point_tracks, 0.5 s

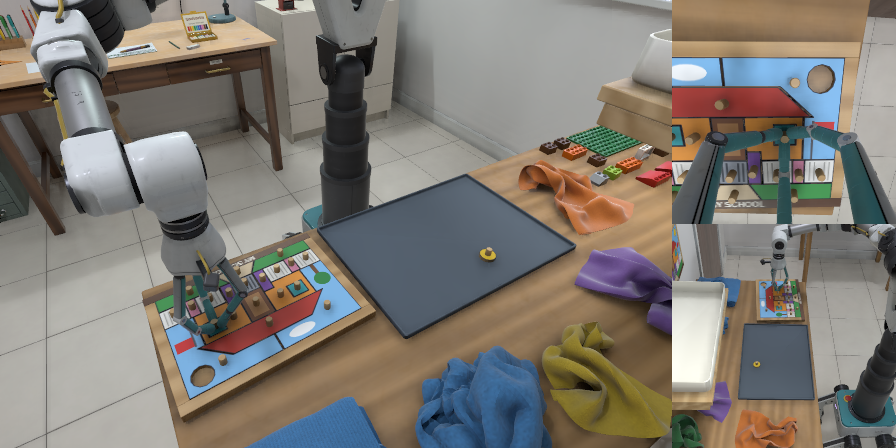R -199 161 649, -1 78 63, -100 2 -4, 7, tips 0 -9 199, 9 5 199, -9 6 199. Base. Camera 1288, -1 -77 -64
0: (198.7, 269.6, 0.573)
1: (222.1, 320.6, 0.649)
2: (205.8, 321.1, 0.648)
3: (0.000, -0.009, 0.199)
4: (0.009, 0.005, 0.199)
5: (-0.009, 0.006, 0.199)
base: (0.000, 0.000, 0.000)

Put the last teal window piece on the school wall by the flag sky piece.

0: (197.8, 262.0, 0.564)
1: (223.6, 314.5, 0.640)
2: (203.0, 315.1, 0.639)
3: (0.000, -0.011, 0.199)
4: (0.012, 0.007, 0.199)
5: (-0.012, 0.007, 0.199)
